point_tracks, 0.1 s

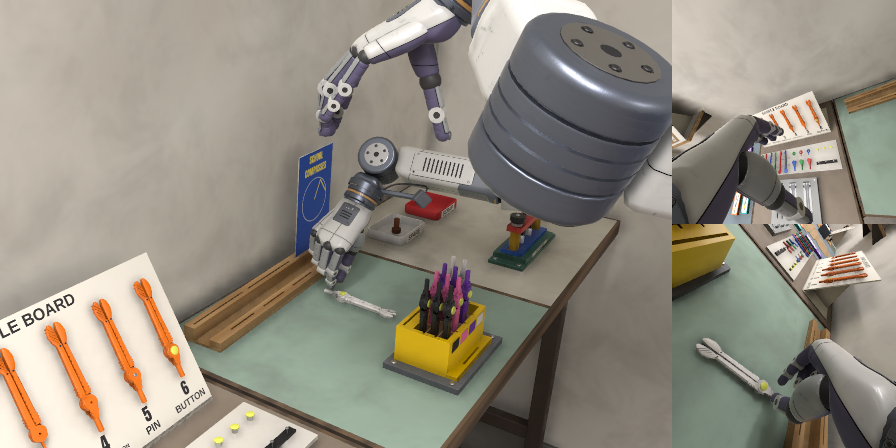R 0 97 1325, -18 87 47, -54 31 -78, 4, tips 15 33 124, 16 60 125, 6 43 75, -10 40 66, -21 39 60. L 53 -103 791, -3 92 39, 98 10 -15, 96, tips 15 12 123, 21 -106 124, 4 -106 125, -13 -107 122, -28 -104 102. Base. Camera 643, 4 -92 -39
0: (347.6, 218.7, 1.269)
1: (338.8, 275.5, 1.334)
2: (331.4, 280.5, 1.316)
3: (0.015, 0.033, 0.124)
4: (0.016, 0.060, 0.125)
5: (0.006, 0.043, 0.075)
6: (-0.010, 0.040, 0.066)
7: (-0.021, 0.039, 0.060)
10: (392.8, 6.4, 0.744)
11: (441.0, 129.0, 0.782)
12: (331.2, 120.0, 0.800)
13: (0.015, 0.012, 0.123)
14: (0.021, -0.106, 0.124)
15: (0.004, -0.106, 0.125)
16: (-0.013, -0.107, 0.122)
17: (-0.028, -0.104, 0.102)
base: (0.000, 0.000, 0.000)

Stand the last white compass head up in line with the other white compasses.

0: (347.7, 220.3, 1.270)
1: (338.9, 276.7, 1.337)
2: (331.3, 281.9, 1.318)
3: (0.015, 0.032, 0.124)
4: (0.016, 0.062, 0.125)
5: (0.006, 0.044, 0.074)
6: (-0.010, 0.041, 0.066)
7: (-0.021, 0.039, 0.059)
10: (392.9, 6.3, 0.744)
11: (441.1, 128.9, 0.782)
12: (331.3, 120.0, 0.800)
